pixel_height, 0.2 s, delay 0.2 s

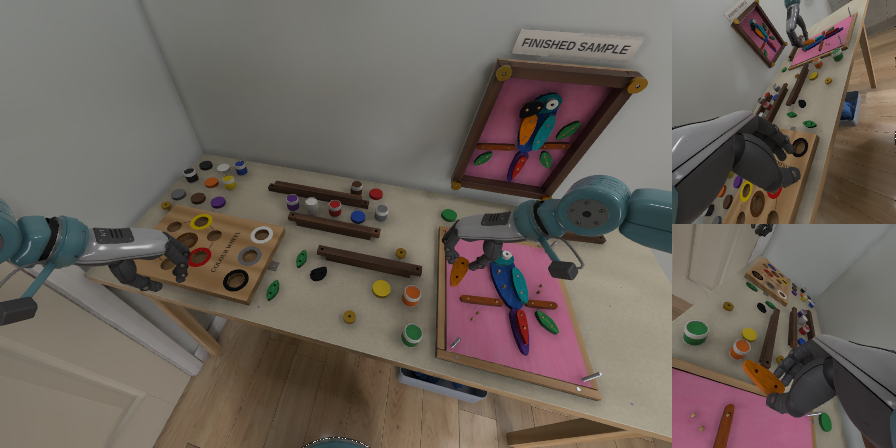R 250 455 307, 1 100 -1, -82 2 57, 21, tips 15 26 125, 24 64 125, 6 62 125. L -285 410 238, 0 100 0, -77 0 -64, 20, tips 15 -29 124, 24 -64 125, 6 -65 125. Base. Head 0 49. Camera 555, 0 75 66, 100 0 0

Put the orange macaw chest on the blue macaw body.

R500256085500451500485t501505499i499496499m500498499 L166278145500500500501t499500500i500500500m500501500 B500500500 E500500
